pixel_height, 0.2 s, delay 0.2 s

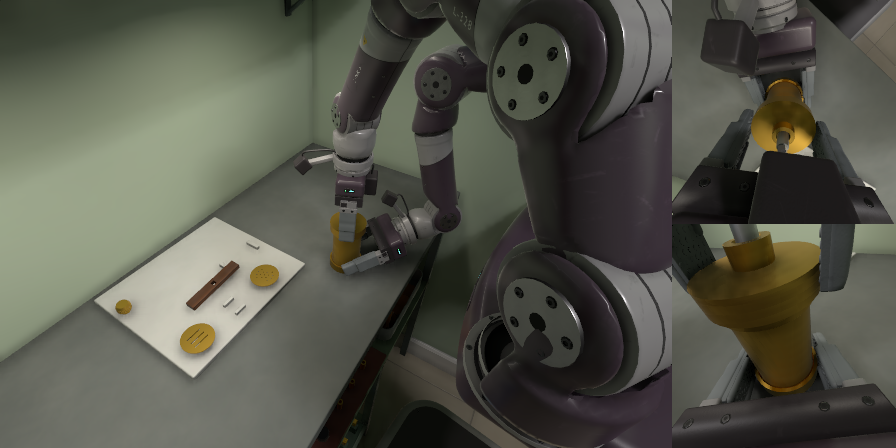R 38 555 545, -90 37 -21, -23 1 97, 66. L 42 460 546, 1 100 0, -11 0 -99, 71. Base. Camera 575, 2 65 76, 100 -4 0

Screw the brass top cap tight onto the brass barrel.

R343255020500500500490 L347221114500596499510 B500500500
